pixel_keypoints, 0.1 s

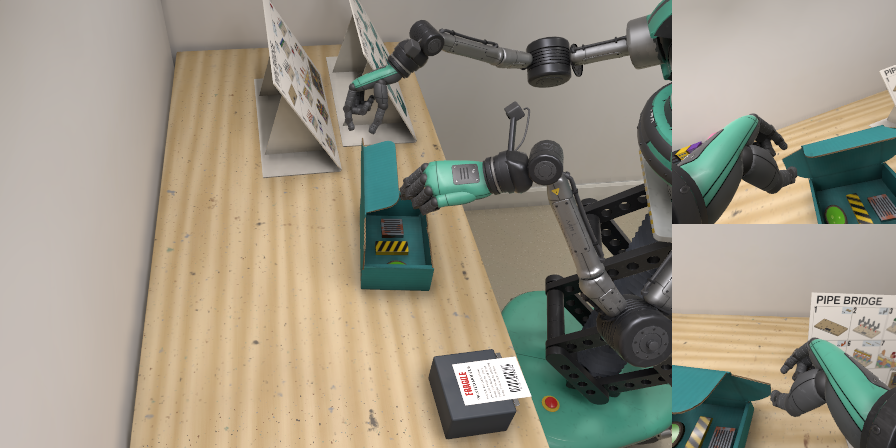R 56 -209 1301, -13 96 26, -97 -17 14, 17, tips 15 24 124, 15 69 125, 6 44 74, -10 40 66, -22 39 60. L 139 -47 1039, -40 37 84, 92 13 38, 17, tips 15 -24 124, 15 -69 126, 7 -44 74, -9 -40 66, -22 -40 59. Base. Camera 1001, 2 -68 -73

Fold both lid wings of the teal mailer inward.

R533267500532354500517351500t500500500i501500500m500500500r500500500l500500500 L588456497568493502552493507t500500500i500500500m500500499r500500500l500500500 B500500500
